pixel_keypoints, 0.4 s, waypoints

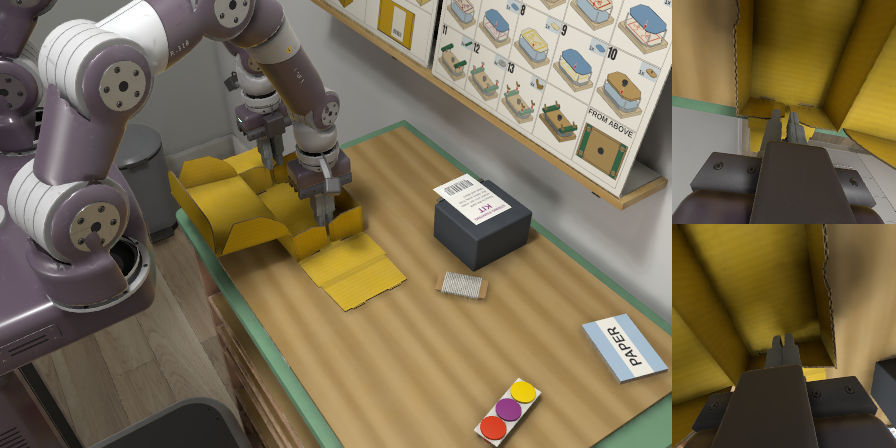R -22 -13 1156, 6 75 66, 89 -33 30, 5. L -120 -123 1256, 7 74 67, -85 40 -35, 12. Base. Camera 814, -6 -74 -67

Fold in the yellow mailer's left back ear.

R485398494479487493498483490 L427326505427412503444401505 B500500500
